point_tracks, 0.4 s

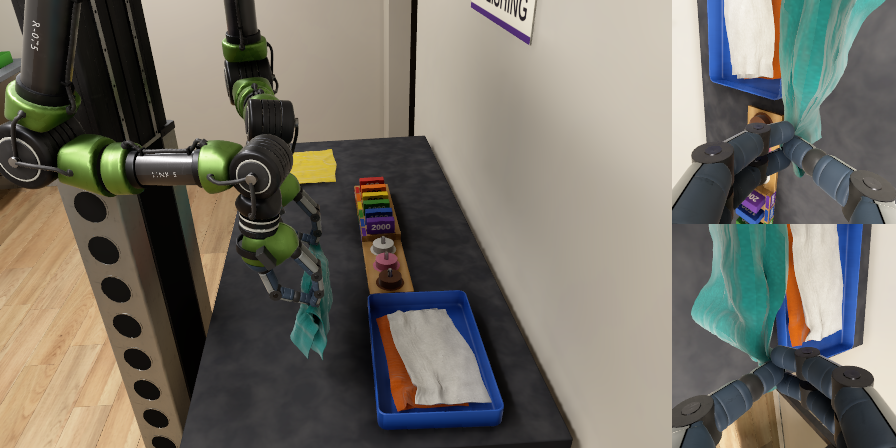R -38 114 876, 55 71 44, 83 -50 -24, 0, tips 0 -9 143, 12 -1 146, -12 1 145. L -46 22 1034, 55 71 44, -83 50 25, 0, tips 0 8 145, 12 -1 146, -12 -1 146. Base. Camera 737, -5 -86 -50
0: (265.5, 242.2, 0.823)
1: (306.0, 297.2, 0.878)
2: (316.3, 291.4, 0.873)
3: (0.000, -0.009, 0.143)
4: (0.012, -0.001, 0.146)
5: (-0.012, 0.001, 0.145)
10: (272.1, 187.8, 0.981)
11: (306.3, 237.2, 1.036)
12: (315.0, 232.0, 1.031)
13: (0.000, 0.008, 0.145)
14: (0.012, -0.001, 0.146)
15: (-0.012, -0.001, 0.146)
base: (0.000, 0.000, 0.000)

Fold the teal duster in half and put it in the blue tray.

0: (296.2, 243.2, 0.812)
1: (335.3, 298.9, 0.867)
2: (346.0, 293.0, 0.862)
3: (0.000, 0.016, 0.129)
4: (0.012, -0.021, 0.134)
5: (-0.012, -0.020, 0.134)
10: (298.1, 187.9, 0.970)
11: (331.2, 237.8, 1.025)
12: (340.2, 232.5, 1.020)
13: (0.000, -0.019, 0.127)
14: (0.012, 0.021, 0.133)
15: (-0.012, 0.021, 0.134)
